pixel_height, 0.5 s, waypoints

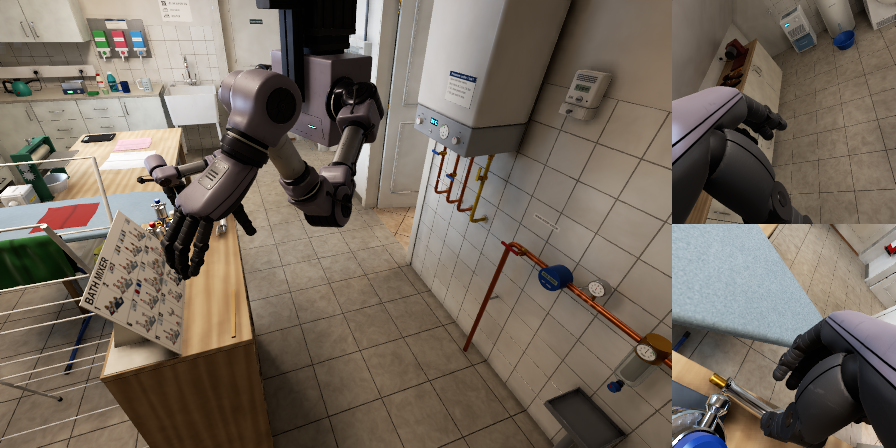R -692 740 1219, 15 98 -14, -20 17 97, 31, tips 15 24 125, 23 70 125, 5 70 125, -11 40 66, -27 38 59. L -174 301 379, 0 100 0, 72 0 70, 96, tips 15 12 123, 26 -105 124, 5 -106 125, -16 -106 122, -40 -102 103. Base. Camera 831, 1 57 82, 100 -3 0

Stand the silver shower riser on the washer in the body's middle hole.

R180215020499501499499t500500500i500500500m500500500r500500500l500500500 L215243530t500500500 B500500500
